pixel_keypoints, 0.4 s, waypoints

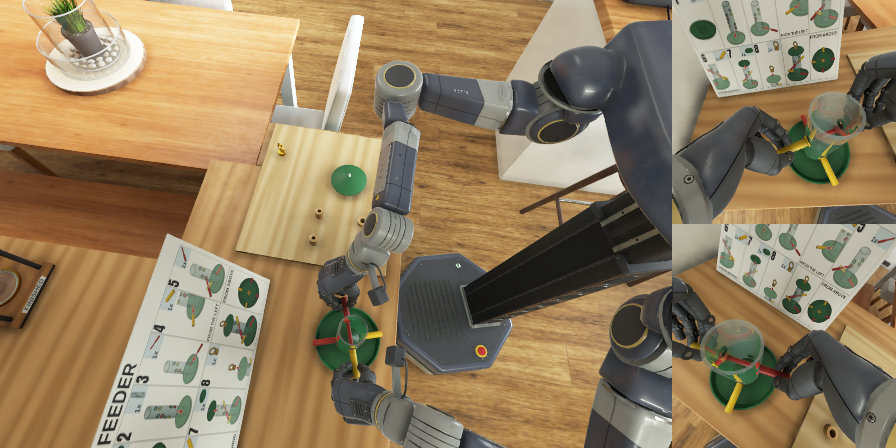R 16 173 710, 19 66 73, -98 13 14, 7, tips 15 33 125, 21 54 126, 4 57 126, -13 48 121, -28 50 109. L 38 291 657, 10 -2 99, 98 -19 -10, 7, tips 15 -35 124, 21 -57 125, 4 -57 125, -13 -51 121, -28 -54 109. Base. Camera 829, 3 -42 -91

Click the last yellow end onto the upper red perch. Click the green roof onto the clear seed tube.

R495570503510614503502616502t503508498i499492497m500497499r500500500l500501500 L514767500522715500513718499t502493498i500503499m501506498r500500500l500500500 B500499500
